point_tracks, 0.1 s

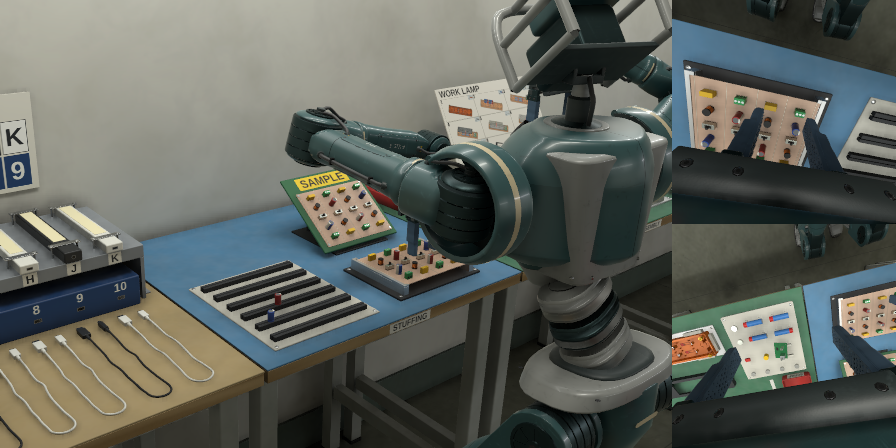R 453 -209 1726, -3 93 37, -77 21 -60, 110. L 177 45 1656, -3 93 37, -77 21 -60, 48. Base. Camera 732, 3 -93 -37
0: (555.7, 68.1, 1.682)
1: (566.5, 120.5, 1.765)
2: (529.0, 128.8, 1.686)
10: (426.2, 189.5, 1.611)
11: (409.9, 249.0, 1.635)
12: (433.5, 241.4, 1.676)
base: (0.000, 0.000, 0.000)

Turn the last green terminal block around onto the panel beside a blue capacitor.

10: (439.8, 178.9, 1.616)
11: (417.1, 240.3, 1.629)
12: (452.3, 229.2, 1.692)
